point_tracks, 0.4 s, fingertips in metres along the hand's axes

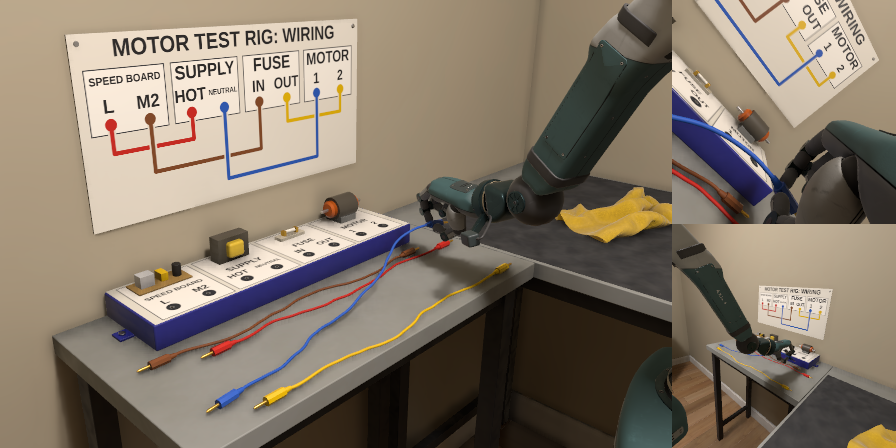R 164 4 1089, -20 58 79, -51 -75 42, 2, tips 18 35 106, 19 57 107, 6 45 63. Base. Camera 459, 0 -94 -35
0: (455.7, 180.9, 0.994)
1: (434.6, 230.1, 1.084)
2: (427.4, 220.6, 1.093)
3 thumb: (0.018, 0.035, 0.106)
4 index: (0.019, 0.057, 0.107)
5 middle: (0.006, 0.045, 0.063)
base: (0.000, 0.000, 0.000)

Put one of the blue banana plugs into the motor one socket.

0: (458.8, 173.2, 0.999)
1: (416.9, 216.5, 1.083)
2: (413.9, 206.4, 1.092)
3 thumb: (0.019, 0.041, 0.103)
4 index: (0.020, 0.051, 0.103)
5 middle: (0.006, 0.045, 0.062)
